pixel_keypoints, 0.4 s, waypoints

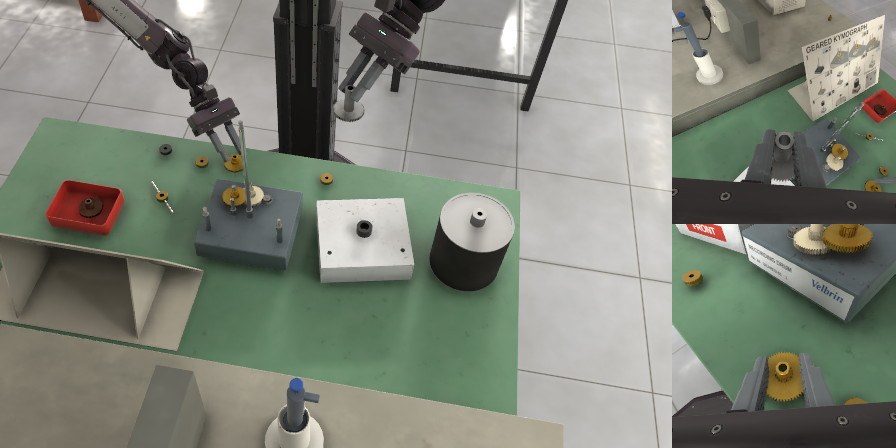R -246 -169 1651, 45 88 17, -78 48 -40, 30. L 27 -231 1194, -58 80 18, -69 -60 41, 17. Base. Camera 2025, 4 -60 -80

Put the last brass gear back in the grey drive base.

R373328501401393497394398505 L555211500510294497519303503 B500500500
